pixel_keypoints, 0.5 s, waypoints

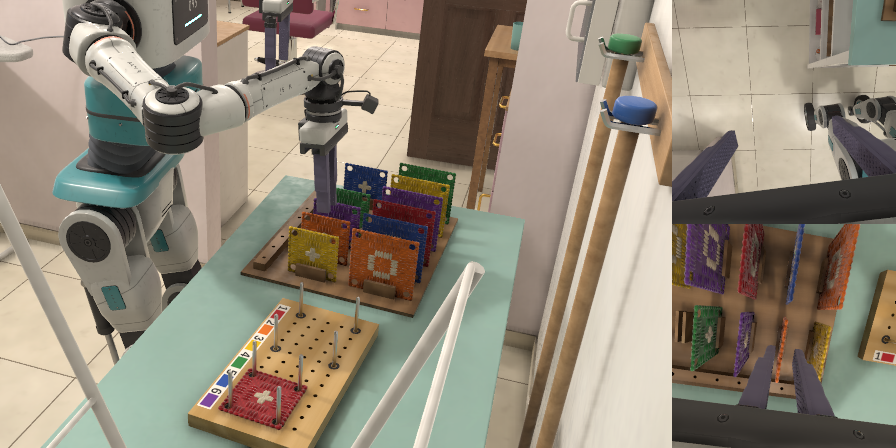R -17 -41 1402, 2 90 45, -33 43 -84, 24. L -149 -408 1885, -6 88 48, -17 46 -87, 128. Base. Camera 775, 6 -88 -48

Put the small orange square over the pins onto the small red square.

R487411517493490516485505517 B500500500
